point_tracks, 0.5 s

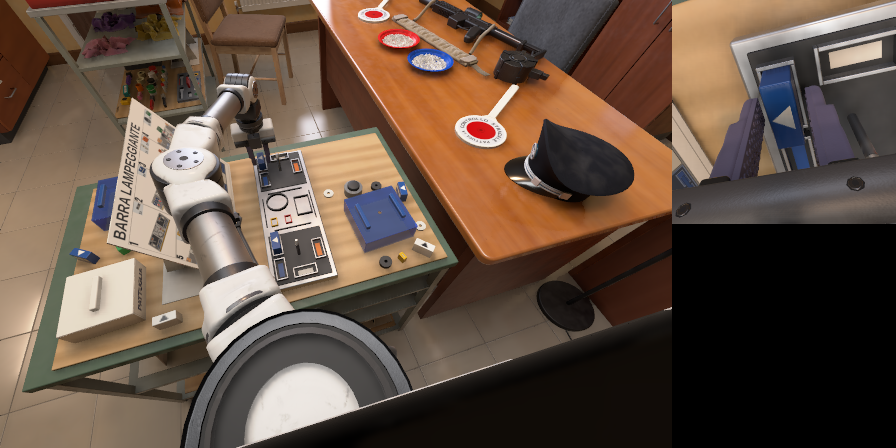R -228 -196 869, 0 57 82, 97 -21 15, 32. Base. Camera 669, 0 -56 -83
0: (250.5, 124.7, 0.770)
1: (251.3, 159.8, 0.865)
2: (268.5, 156.8, 0.873)
base: (0.000, 0.000, 0.000)

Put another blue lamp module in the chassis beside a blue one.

0: (240.8, 101.8, 0.709)
1: (242.1, 142.5, 0.804)
2: (262.1, 139.0, 0.812)
